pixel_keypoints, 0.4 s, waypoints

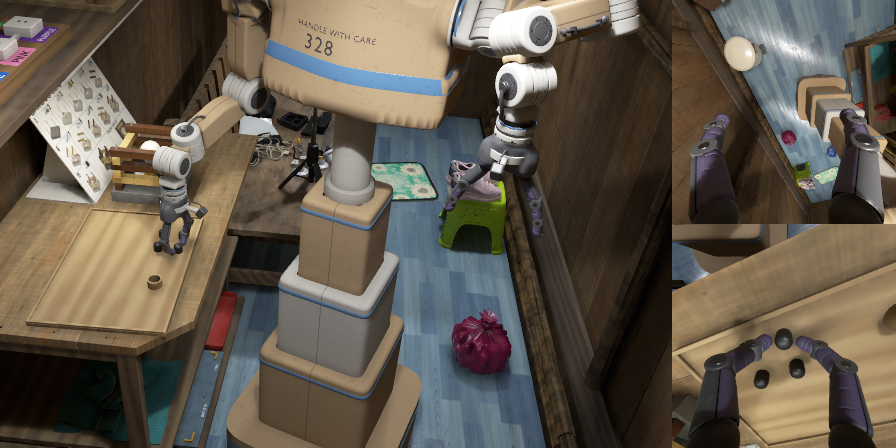R -391 52 1767, -7 82 57, -44 49 -75, 28, tips 0 -22 146, 0 22 146. L 259 -13 1178, -7 81 58, -92 -28 28, 126, tips 0 75 146, 0 -74 147. Base. Camera 1113, 7 -82 -57

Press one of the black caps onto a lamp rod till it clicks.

R339470501346525498338537503t500505500i500494500 L671392500 B500500500
